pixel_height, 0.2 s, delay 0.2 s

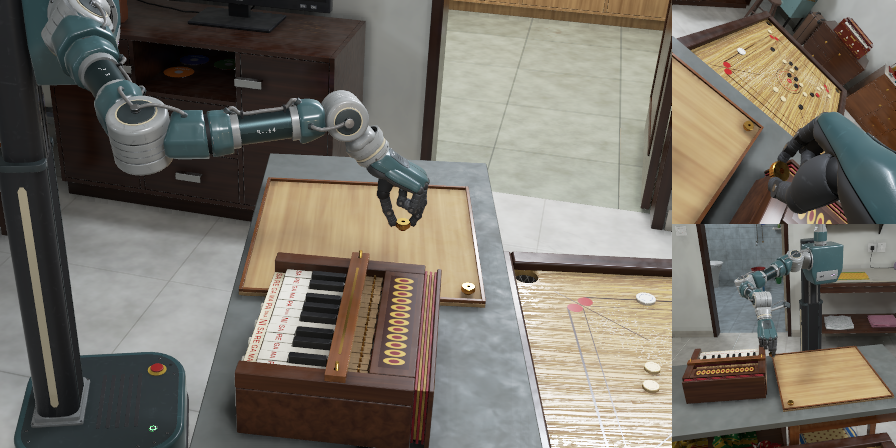R 132 775 1409, 1 100 -1, 100 -1 3, 8, tips 15 32 124, 16 65 125, 6 45 63, -10 43 56, -22 42 51. Base. Camera 960, 1 49 87, 100 -2 0

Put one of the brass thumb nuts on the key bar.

R372229185501495500492t501507498i500492498m500499500r500500500l500500500 B500500500
